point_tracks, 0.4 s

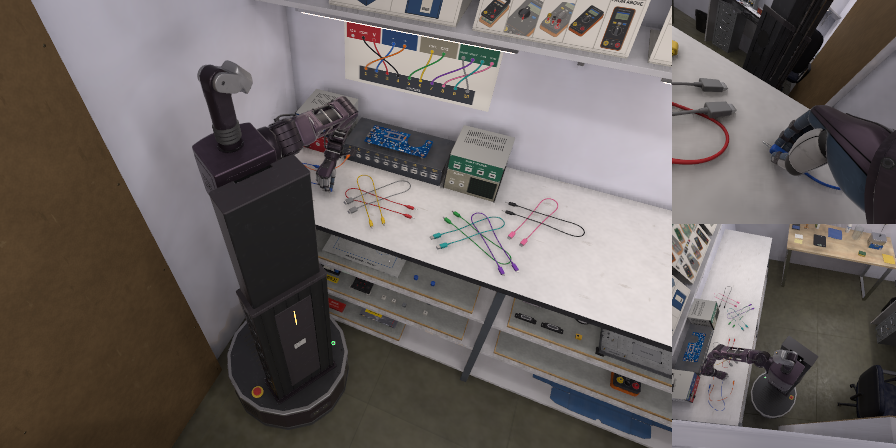R -24 -143 1851, 10 78 61, -57 55 -61, 6, tips 13 31 104, 17 50 105, 4 50 105, -11 45 102, -23 46 92. Base. Camera 2125, -3 -65 -76
0: (325.6, 160.7, 1.777)
1: (330.8, 185.3, 1.859)
2: (327.0, 188.7, 1.843)
3: (0.013, 0.031, 0.104)
4: (0.017, 0.050, 0.105)
5: (0.004, 0.050, 0.105)
6: (-0.011, 0.045, 0.102)
7: (-0.023, 0.046, 0.092)
base: (0.000, 0.000, 0.000)

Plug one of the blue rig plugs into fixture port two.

0: (335.0, 147.9, 1.742)
1: (336.5, 169.3, 1.841)
2: (334.3, 172.6, 1.830)
3: (0.015, 0.050, 0.097)
4: (0.017, 0.039, 0.101)
5: (0.004, 0.042, 0.102)
6: (-0.011, 0.044, 0.102)
7: (-0.023, 0.045, 0.092)
